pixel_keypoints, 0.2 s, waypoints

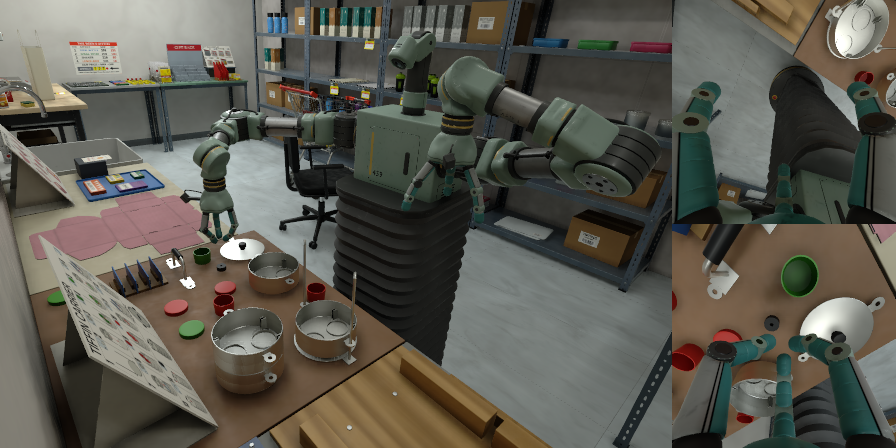R -337 37 1155, -3 90 43, 58 -33 74, 17, tips 0 -19 146, 13 7 145, -13 7 145. L 225 -43 829, -4 90 44, -98 5 -18, 142, tips 0 82 147, 71 -41 147, -71 -41 147. Base. Camera 1499, 4 -90 -43

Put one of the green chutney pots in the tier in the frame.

R370459540370517542378512534t500503499i497498499m503498499 L616384500
